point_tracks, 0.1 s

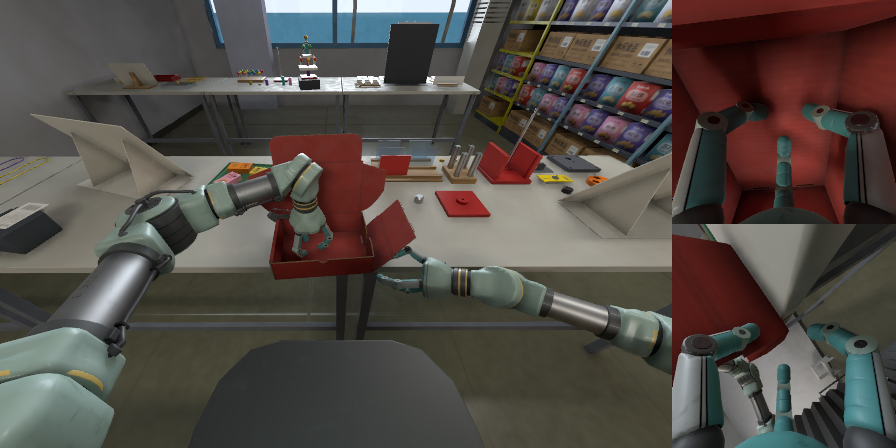R 134 125 580, -85 -2 53, -20 94 -29, 62, tips 0 -40 146, 33 19 146, -34 19 146. L -75 64 658, 0 72 69, -49 -60 63, 43, tips 0 32 145, 25 -14 144, -25 -14 144. Base. Head 0 42. Camera 507, 0 -74 -68
0: (437.3, 278.2, 0.516)
1: (388.8, 255.9, 0.591)
2: (384.6, 287.5, 0.568)
3: (0.000, -0.040, 0.146)
4: (0.033, 0.019, 0.146)
5: (-0.034, 0.019, 0.146)
10: (305.9, 214.2, 0.575)
11: (305.2, 237.9, 0.678)
12: (314.2, 252.2, 0.638)
13: (0.000, 0.032, 0.145)
14: (0.025, -0.014, 0.144)
15: (-0.025, -0.014, 0.144)
base: (0.000, 0.000, 0.000)
head: (0.000, 0.742)

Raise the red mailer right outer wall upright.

0: (434.3, 276.3, 0.515)
1: (384.9, 251.7, 0.583)
2: (382.7, 288.5, 0.572)
3: (0.000, -0.048, 0.147)
4: (0.038, 0.021, 0.146)
5: (-0.038, 0.022, 0.146)
10: (306.4, 218.3, 0.584)
11: (305.0, 240.7, 0.689)
12: (315.2, 257.1, 0.642)
13: (0.000, 0.035, 0.146)
14: (0.030, -0.017, 0.146)
15: (-0.029, -0.017, 0.146)
